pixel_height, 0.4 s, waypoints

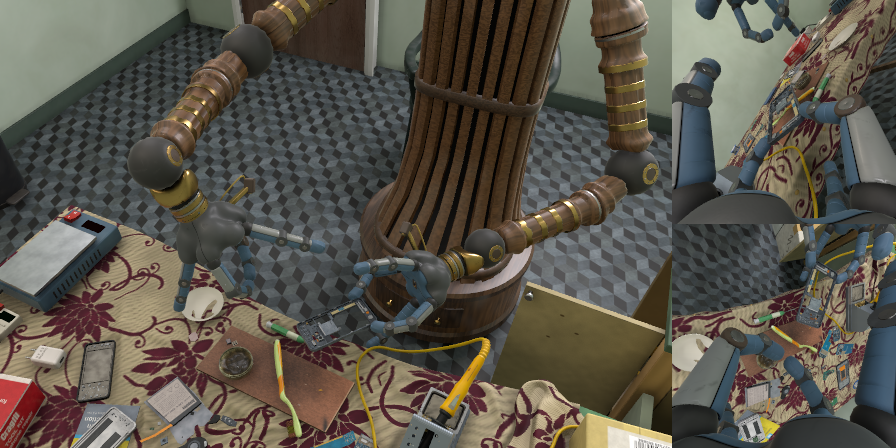R -163 801 638, 43 89 -13, 4 -17 -98, 7, tips 0 -13 163, 146 0 157, 0 13 163, -146 0 157. L 50 891 645, -88 9 -48, -47 10 88, 66, tips 0 42 178, 117 0 177, 0 -43 178, -117 0 177. Camera 972, -1 71 70, 100 1 0

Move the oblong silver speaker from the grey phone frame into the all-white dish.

R249294184487499499501t500500500i500500500m500500500r500500500 L357294131484530501486t500480492i499500501m500528488r501500501
